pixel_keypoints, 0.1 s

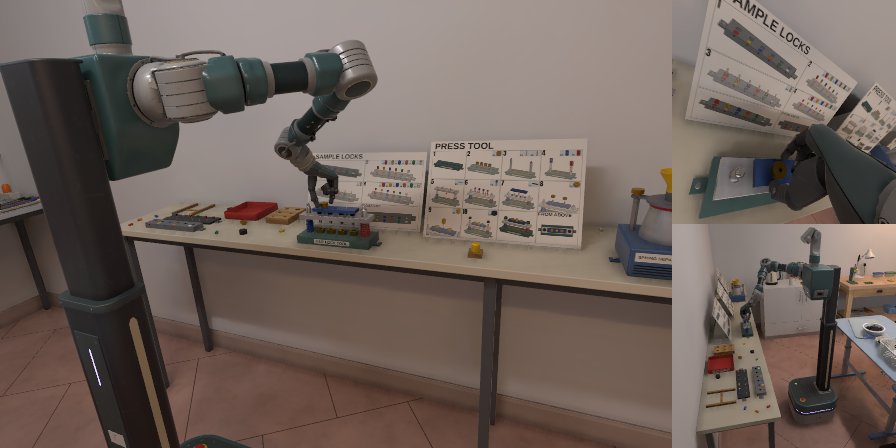R -37 -70 1270, 8 95 31, 81 -25 52, 20, tips 15 23 124, 15 71 125, 6 43 74, -10 40 66, -21 39 59. Base. Camera 457, -8 -95 -31

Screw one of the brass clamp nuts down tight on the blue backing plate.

R483408500483467503491464498t500502500i500498500m500500500r500500500l500500500 B500500500
